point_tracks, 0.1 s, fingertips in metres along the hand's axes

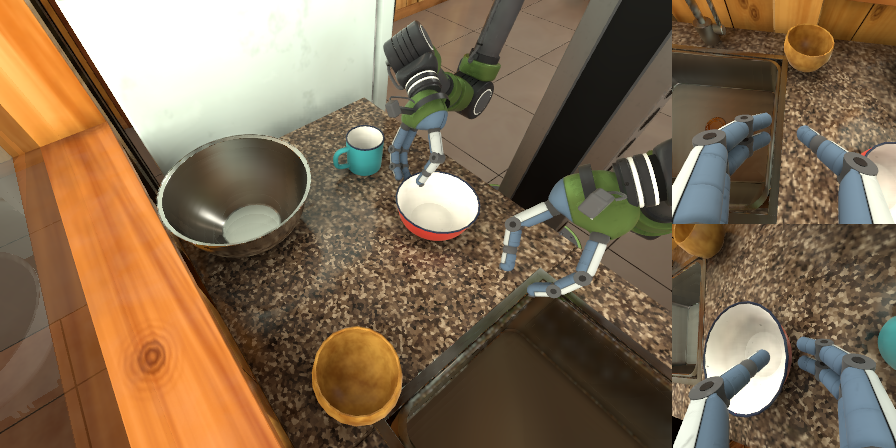R 146 -95 663, -13 94 31, -55 -33 77, 30, tips 0 -24 145, 12 22 147, -12 22 147. L 249 65 453, -51 78 37, -59 -63 50, 28, tips 0 23 145, 12 -22 146, -12 -22 146. Camera 1374, -4 -60 -80
0: (424.3, 108.9, 0.626)
1: (420.5, 176.8, 0.644)
2: (402.0, 171.2, 0.682)
3 thumb: (0.000, -0.024, 0.145)
4 index: (0.012, 0.022, 0.147)
5 middle: (-0.012, 0.022, 0.147)
10: (596.1, 199.4, 0.409)
11: (508.7, 260.0, 0.465)
12: (540.1, 285.4, 0.441)
13 thumb: (0.000, 0.023, 0.145)
14 index: (0.012, -0.022, 0.146)
15 middle: (-0.012, -0.022, 0.146)

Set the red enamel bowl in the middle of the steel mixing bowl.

0: (422.7, 116.7, 0.635)
1: (419.0, 183.5, 0.652)
2: (400.7, 177.5, 0.690)
3 thumb: (0.000, -0.024, 0.146)
4 index: (0.012, 0.023, 0.147)
5 middle: (-0.012, 0.023, 0.147)
10: (595.9, 199.6, 0.409)
11: (508.5, 260.0, 0.466)
12: (540.0, 285.5, 0.442)
